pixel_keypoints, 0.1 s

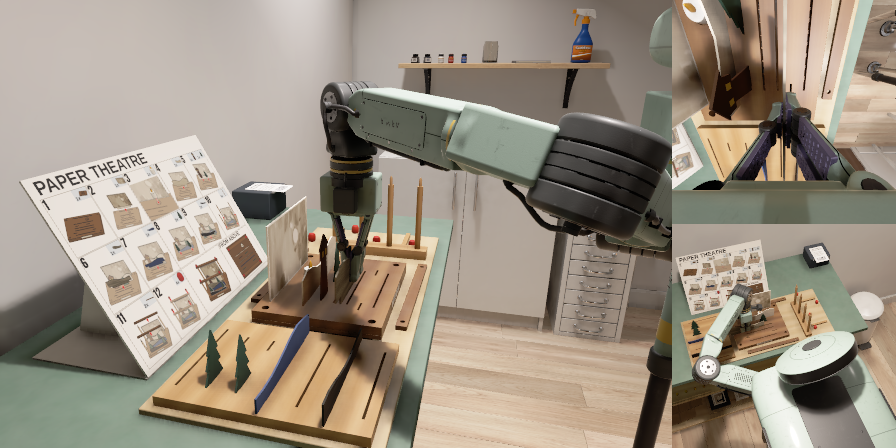R 25 67 792, 1 95 30, 96 7 -26, 2. Base. Camera 1229, 0 -95 -31

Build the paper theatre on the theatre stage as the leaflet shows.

R510438565506542562515543564 B500500500
